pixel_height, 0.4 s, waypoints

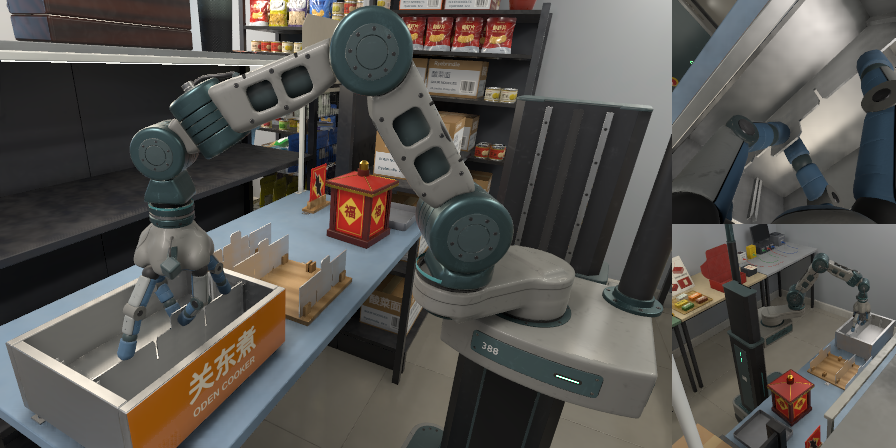R -223 383 545, -2 100 1, -89 -2 46, 0, tips 0 -5 156, 97 0 156, 0 9 156, -98 0 156. Base. Camera 521, 2 37 93, 100 -5 0

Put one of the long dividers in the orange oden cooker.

R180313139500500500509t500490500i506500497m500509500r494500497 B500500500
